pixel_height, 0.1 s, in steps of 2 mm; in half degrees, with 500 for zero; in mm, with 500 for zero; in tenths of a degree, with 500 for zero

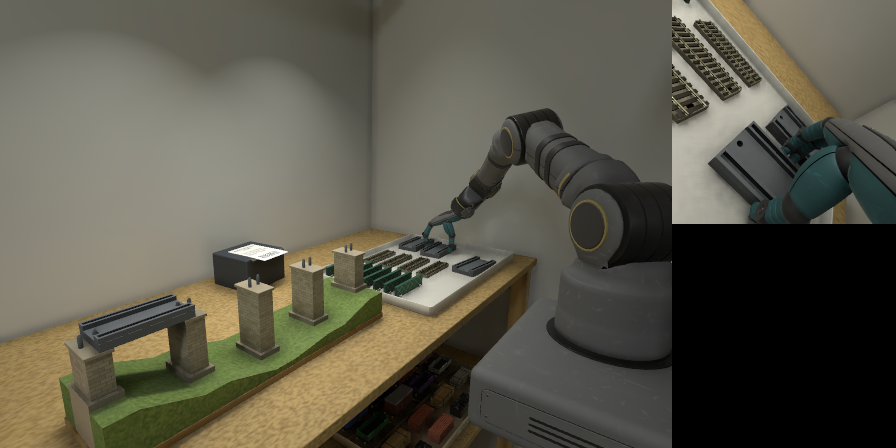R 281 322 1094, -3 100 2, -78 -3 63, 50, tips 13 7 105, 17 70 105, 3 70 105. Base. Camera 1181, 0 23 97, 100 1 0

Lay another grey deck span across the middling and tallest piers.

R438242436500500500485t502528495i500480497m500489498 B500500500
